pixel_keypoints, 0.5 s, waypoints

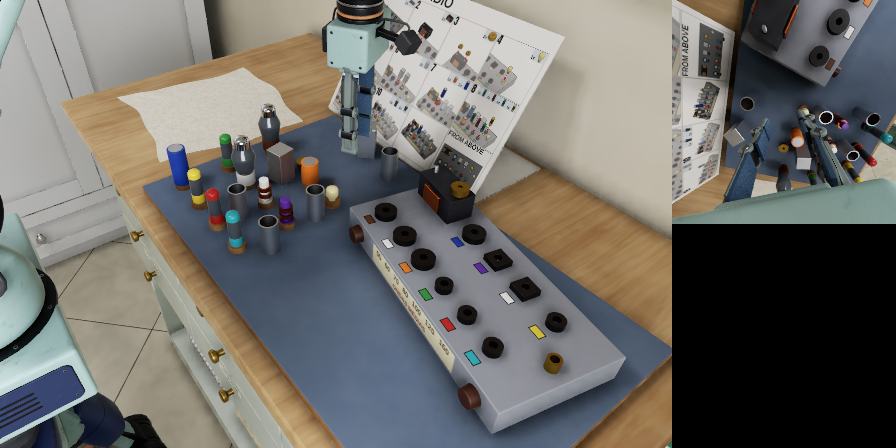R 33 -146 865, 0 75 66, -40 60 -69, 45. Base. Camera 600, 0 -75 -66

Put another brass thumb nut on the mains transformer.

R496247536492337534500367532
